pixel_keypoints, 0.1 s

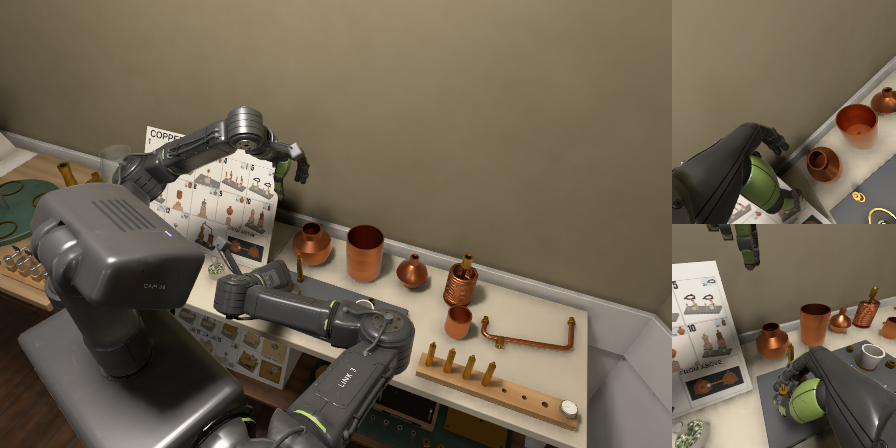R -166 122 1077, -31 20 93, 87 -34 36, 3, tips 15 36 123, 23 51 124, 4 58 124, -10 43 56, -22 42 51. L -104 -88 1059, -1 74 67, -53 56 -63, 58, tips 15 -10 124, 23 -83 126, 6 -83 125, -10 -40 66, -21 -39 60. Base. Camera 909, 1 -74 -67

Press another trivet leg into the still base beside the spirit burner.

R438573505426582506432578504t502528487i498489495m501483491r499500500l500500500 L451374500443456498465428502t500500500i500500500m500499500r500500499l500500500
